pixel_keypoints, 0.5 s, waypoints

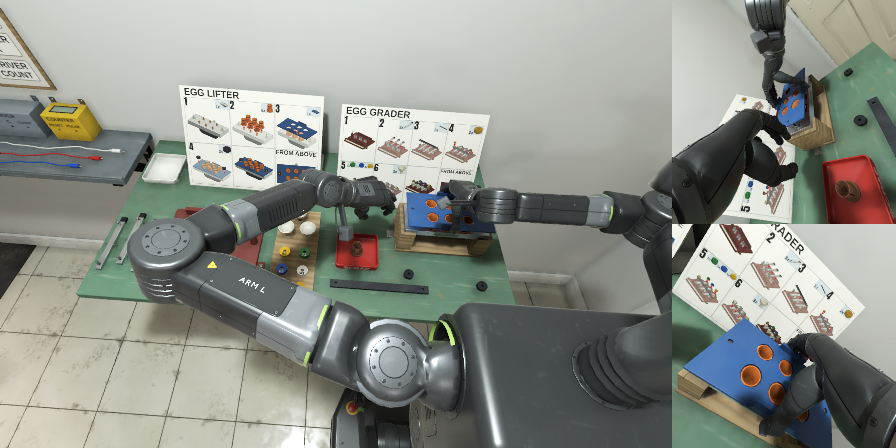R 304 -39 913, -6 47 88, -1 -88 47, 96, tips 15 -21 118, 21 109 122, 4 106 126, -12 106 122, -28 102 103. L 98 -29 843, 14 33 93, -94 34 2, 36, tips 15 -21 125, 24 -72 125, 7 -72 125, -10 -40 66, -21 -39 59. Base. Camera 842, 4 -58 -81

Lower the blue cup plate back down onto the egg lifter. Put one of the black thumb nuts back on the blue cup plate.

R624451528611515526604460524t498503501i499493502m500497500r501498501 L536451500t500500500i500500500r500500500l500500499 B500500500
